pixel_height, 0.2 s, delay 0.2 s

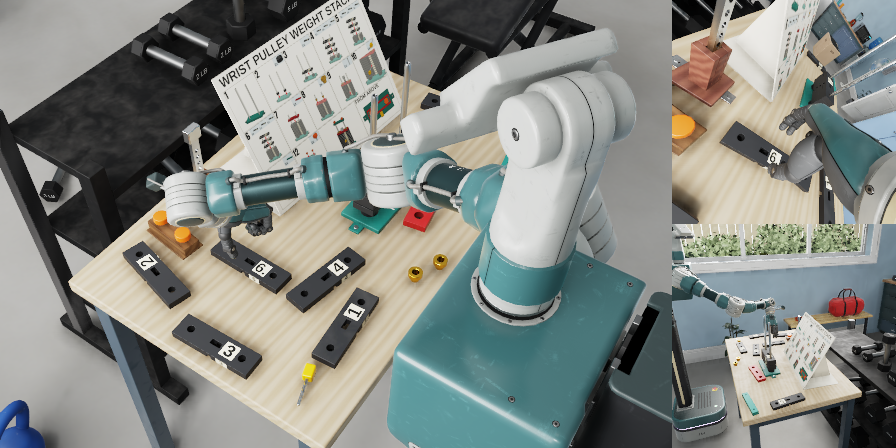R -161 1030 883, 8 100 -3, 59 -2 81, 56, tips 15 11 125, 24 82 126, 6 82 126, -10 40 66, -21 39 59. Base. Camera 1108, 0 75 67, 100 0 0

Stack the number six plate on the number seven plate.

R248256026500500500501t501500500i500500500m500499500r500500500l500500499 B500500500
